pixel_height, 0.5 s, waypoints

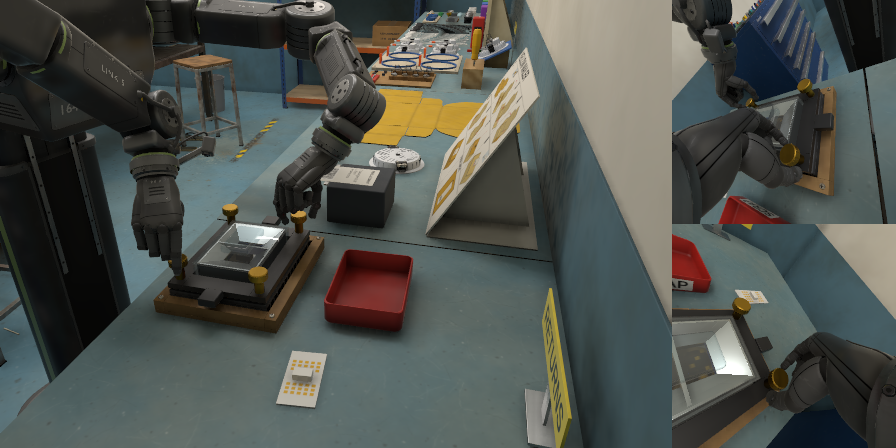R -227 396 636, 0 100 1, 25 1 -97, 21, tips 12 16 104, 12 63 105, 5 37 62, -9 34 55, -18 33 50. L -63 396 770, 0 100 0, 90 0 44, 21, tips 13 -16 104, 13 -63 106, 5 -36 62, -8 -34 56, -18 -33 50. Base. Camera 473, 0 47 88, 100 1 0

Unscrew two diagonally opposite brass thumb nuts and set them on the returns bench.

R176258077500493500490t500506500i500493500m500500500r500500500l501500499 L297214077500493499488t500495500i500510500m500500500r500500500l500500499 B500500500
